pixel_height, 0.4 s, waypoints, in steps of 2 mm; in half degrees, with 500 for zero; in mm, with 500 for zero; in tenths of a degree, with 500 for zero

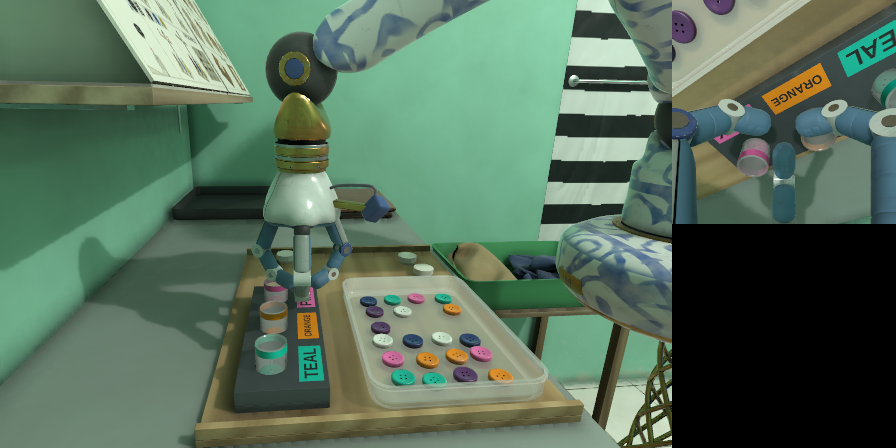R -37 221 460, 0 100 1, -82 0 -57, 22, tips 0 -20 133, 16 9 132, -16 9 132. Base. Camera 1092, 1 28 96, 100 -2 0

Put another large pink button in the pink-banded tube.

R401272432505498500503t500499500i501500500m498501500 B500500500
